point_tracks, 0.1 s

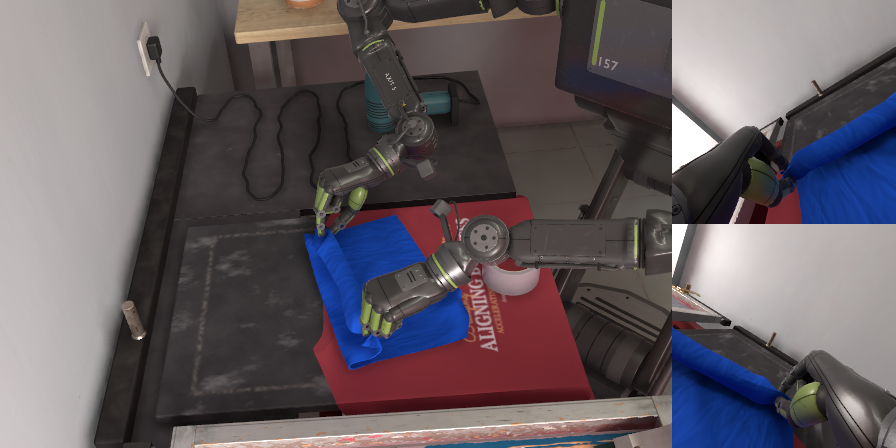R -14 10 1328, -33 88 34, -88 -17 -43, 0, tips 13 40 123, 16 56 125, 7 45 63, -10 43 56, -22 41 51. L 53 158 1149, -30 76 57, 91 4 42, 0, tips 16 -33 124, 18 -52 126, 7 -45 63, -10 -43 56, -22 -42 51. Camera 946, -8 -74 -66
0: (350.7, 165.6, 1.287)
1: (332.0, 229.8, 1.332)
2: (321.7, 227.8, 1.324)
3: (0.013, 0.040, 0.123)
4: (0.016, 0.056, 0.125)
5: (0.007, 0.045, 0.063)
6: (-0.010, 0.043, 0.056)
7: (-0.022, 0.041, 0.051)
10: (398.7, 270.1, 1.081)
11: (376.6, 328.9, 1.153)
12: (364.6, 329.1, 1.145)
13: (0.016, -0.033, 0.124)
14: (0.018, -0.052, 0.126)
15: (0.007, -0.045, 0.063)
16: (-0.010, -0.043, 0.056)
17: (-0.022, -0.042, 0.051)

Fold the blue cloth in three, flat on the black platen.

0: (360.4, 170.9, 1.300)
1: (338.8, 233.8, 1.343)
2: (328.8, 231.5, 1.334)
3: (0.016, 0.050, 0.119)
4: (0.018, 0.045, 0.120)
5: (0.006, 0.045, 0.063)
6: (-0.010, 0.042, 0.056)
7: (-0.021, 0.041, 0.051)
10: (405.1, 275.1, 1.090)
11: (384.1, 332.7, 1.164)
12: (372.2, 333.0, 1.156)
13: (0.016, -0.049, 0.119)
14: (0.020, -0.034, 0.119)
15: (0.007, -0.045, 0.062)
17: (-0.021, -0.042, 0.050)
